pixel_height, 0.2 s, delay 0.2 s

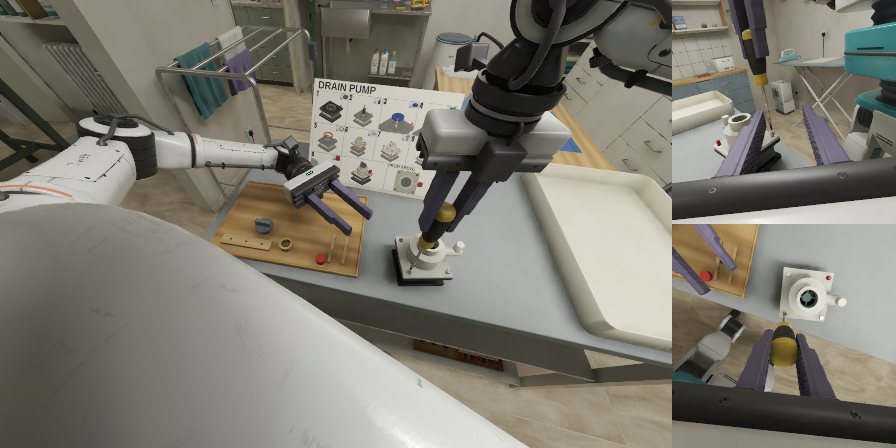R 161 279 220, 0 100 0, 100 0 -3, 29. L 42 362 288, 68 5 -73, -74 0 -68, 50. Base. Head 32 52. Camera 526, 0 79 61, 100 0 0

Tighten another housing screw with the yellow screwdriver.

R434226233500523500490 L356219164
